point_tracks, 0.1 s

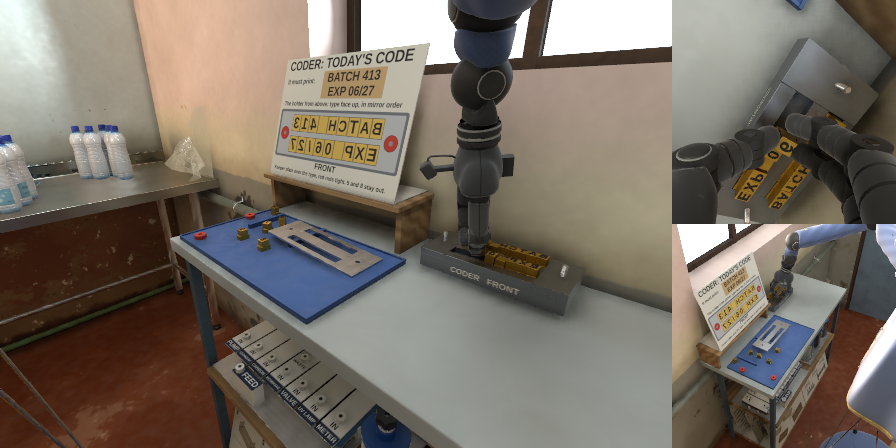R 243 27 589, 18 84 51, 25 -55 80, 7, tips 0 -15 176, 15 10 176, -15 18 178. Base. Camera 320, -2 -93 -36
0: (476.0, 176.5, 0.527)
1: (474.3, 243.2, 0.578)
2: (473.1, 234.3, 0.599)
3: (0.000, -0.015, 0.176)
4: (0.015, 0.010, 0.176)
5: (-0.015, 0.018, 0.178)
base: (0.000, 0.000, 0.000)

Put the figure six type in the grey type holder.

0: (479.0, 178.2, 0.524)
1: (475.8, 243.6, 0.579)
2: (475.0, 236.8, 0.595)
3: (0.000, -0.009, 0.173)
4: (0.015, 0.011, 0.176)
5: (-0.015, 0.009, 0.176)
